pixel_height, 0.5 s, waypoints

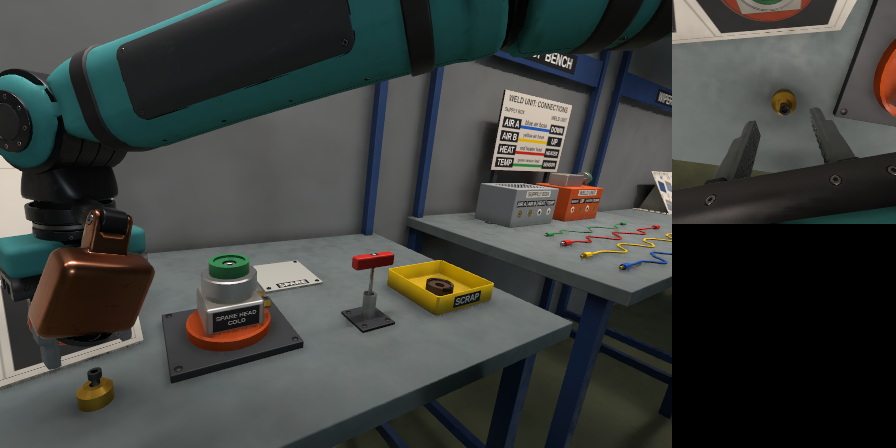R -250 228 317, 1 100 -1, 59 0 81, 54. Camera 306, 2 24 97, 100 -7 0

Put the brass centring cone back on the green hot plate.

R095385019
